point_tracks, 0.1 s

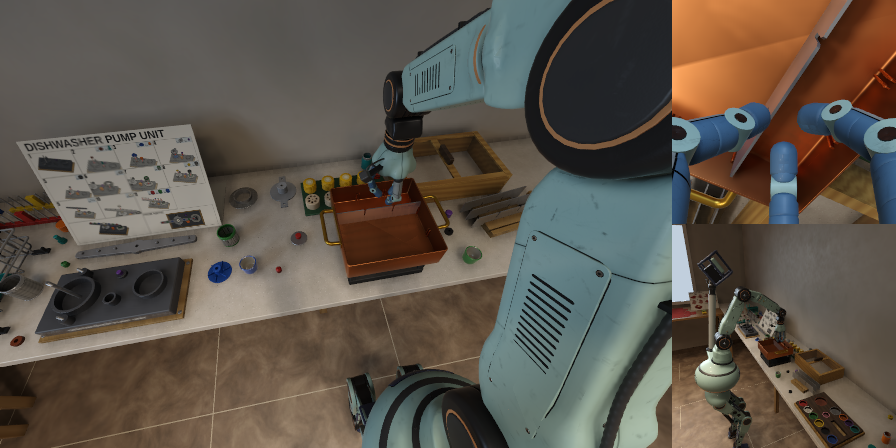R 127 -75 644, 1 59 81, -20 -79 58, 20, tips 0 -18 147, 16 9 146, -15 9 146. Base. Head -10 55. Camera 674, 0 -57 -82
0: (394.3, 154.6, 0.547)
1: (388.3, 199.1, 0.632)
2: (383.3, 187.6, 0.655)
3: (0.000, -0.018, 0.147)
4: (0.016, 0.009, 0.146)
5: (-0.015, 0.009, 0.146)
base: (0.000, 0.000, 0.000)
head: (-0.175, 0.959)

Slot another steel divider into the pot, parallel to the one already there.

0: (417.3, 148.4, 0.543)
1: (408.2, 194.1, 0.628)
2: (402.4, 182.7, 0.651)
4: (0.016, 0.009, 0.147)
head: (-0.173, 0.960)
